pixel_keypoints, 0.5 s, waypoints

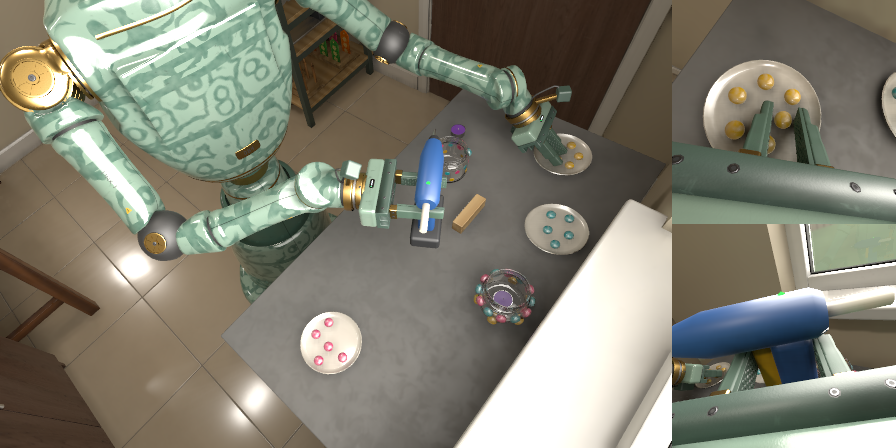R 166 -44 694, 97 9 -24, -20 85 -49, 50. L 497 -154 954, 71 62 33, -49 78 -38, 24. Base. Camera 1625, -16 -51 -84

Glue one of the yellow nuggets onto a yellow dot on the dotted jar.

R528450500602434498598483501 L689340500717405502721388498 B500500500
